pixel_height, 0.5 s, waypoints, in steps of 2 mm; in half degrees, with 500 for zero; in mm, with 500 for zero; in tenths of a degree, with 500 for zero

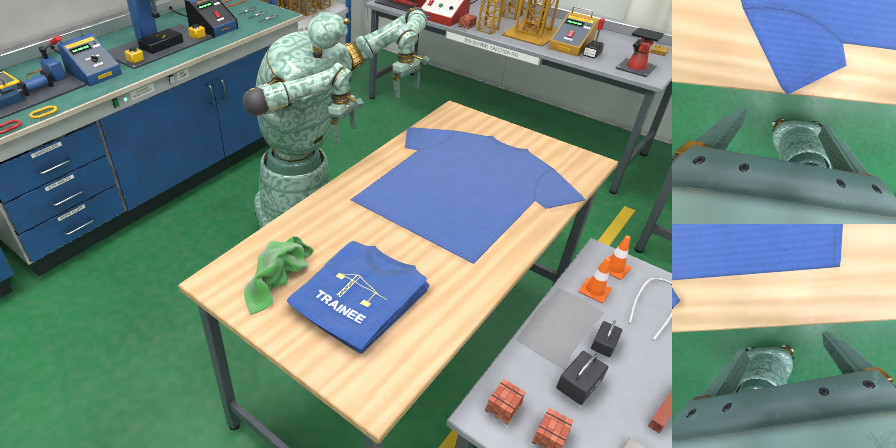R 25 1068 1767, 12 99 -7, -52 0 -85, 103. L 277 1070 2091, 9 99 -9, -74 1 -67, 103. Base. Camera 2033, -1 65 76, 100 1 0

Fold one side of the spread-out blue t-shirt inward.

R350139479499460503492 L408092478504533500490
